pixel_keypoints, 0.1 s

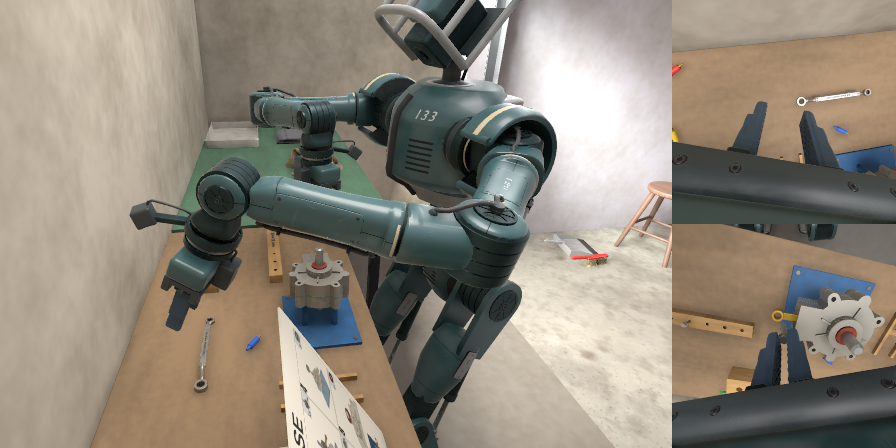R -42 -19 927, -2 90 44, 56 37 -74, 9. L -212 120 602, -42 77 47, 18 -44 88, 38. Base. Camera 598, 2 -90 -44

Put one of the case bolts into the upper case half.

R487410481482489476490492488 L373531500 B500500500
